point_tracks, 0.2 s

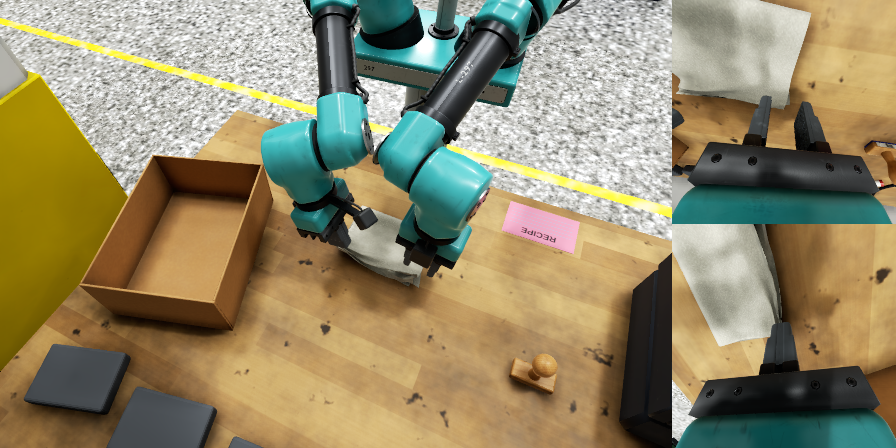R 4 25 729, 33 67 67, -50 73 -48, 0. L 144 58 700, -3 54 84, 87 43 -25, 32. Camera 671, -5 -58 -82
0: (311.7, 187.2, 0.649)
1: (340.2, 233.2, 0.734)
2: (334.4, 241.7, 0.725)
10: (438.9, 217.7, 0.600)
11: (436.5, 265.0, 0.694)
12: (407.9, 251.0, 0.707)

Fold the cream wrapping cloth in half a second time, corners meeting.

0: (313.6, 192.5, 0.662)
1: (341.4, 236.9, 0.747)
2: (335.7, 245.6, 0.738)
10: (435.2, 226.2, 0.612)
11: (433.4, 271.4, 0.706)
12: (405.4, 257.6, 0.719)
